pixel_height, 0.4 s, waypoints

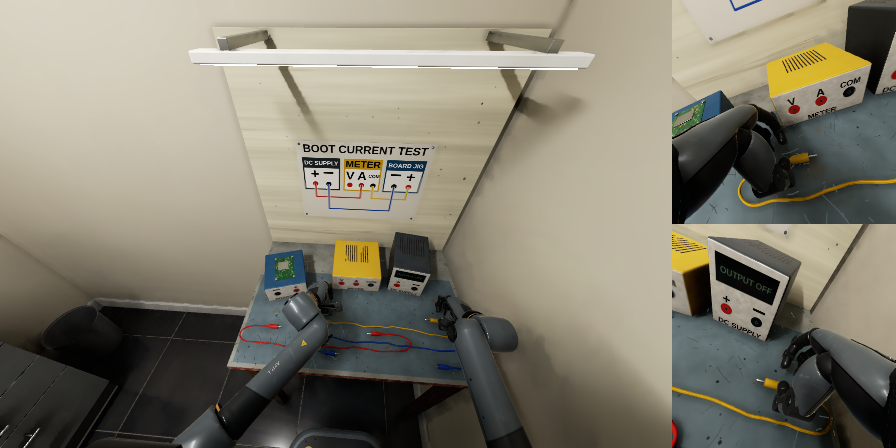R 334 715 321, -23 97 9, 32 -1 95, 8, tips 17 29 107, 25 64 109, 6 44 75, -13 40 67. L -20 715 367, 32 95 1, 9 -2 -100, 8, tips 17 -29 107, 25 -64 109, 6 -44 75, -13 -41 67. Base. Camera 744, 0 69 73, 100 0 0

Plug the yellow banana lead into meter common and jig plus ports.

R435321000501507509501t500500500i500500500m500500500r500500500 L333309000500496500499t500500500i500500499m500500500r500500500
